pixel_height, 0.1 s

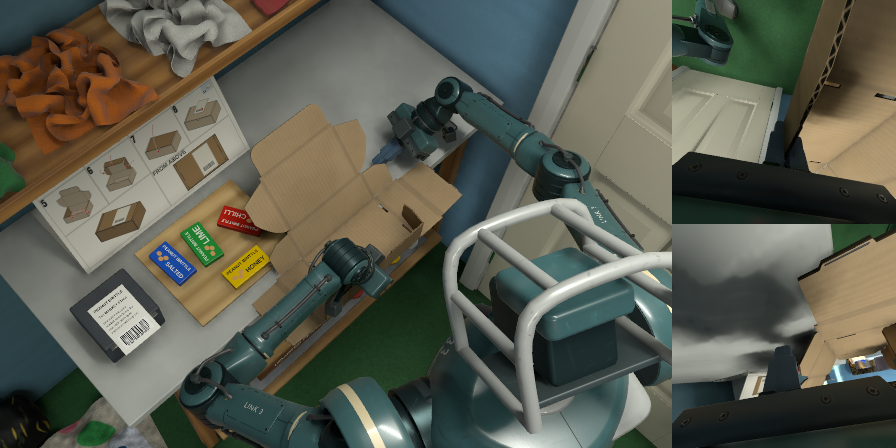R 130 1336 866, -66 68 -31, 43 1 -90, 0. L 111 1328 603, 30 91 30, -70 -1 72, 3. Base. Camera 1360, 3 88 47, 100 -3 0

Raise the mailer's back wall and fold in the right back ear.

R386168027501499497501 L372273032500500500497 B500500500
